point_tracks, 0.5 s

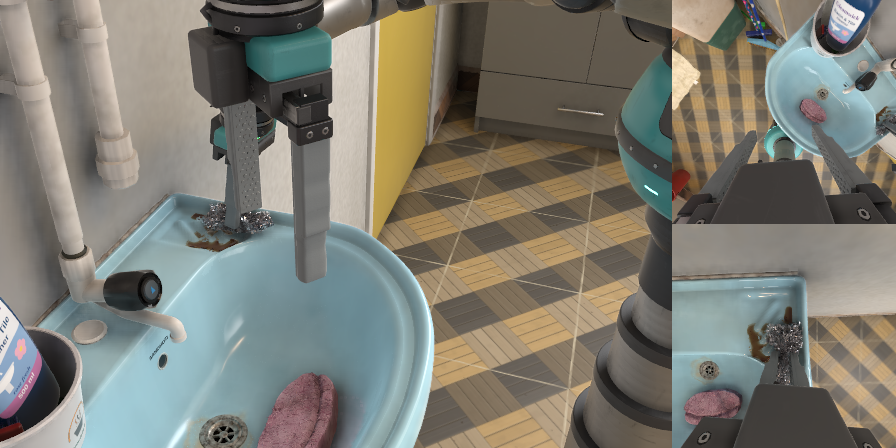R -128 -13 936, -16 78 61, 45 -49 75, 15. L -39 1 472, 0 83 56, -51 -48 71, 80. Camera 1365, 0 -83 -56
0: (244.5, 134.3, 0.863)
1: (229.7, 219.3, 0.923)
2: (244.3, 206.5, 0.949)
10: (266.4, 48.2, 0.405)
11: (244.0, 189.7, 0.508)
12: (313.4, 263.7, 0.437)

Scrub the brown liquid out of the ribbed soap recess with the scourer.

0: (209.5, 132.8, 0.880)
1: (196.7, 214.8, 0.942)
2: (210.0, 204.1, 0.965)
10: (266.3, 48.1, 0.405)
11: (243.9, 189.6, 0.508)
12: (313.3, 263.4, 0.437)
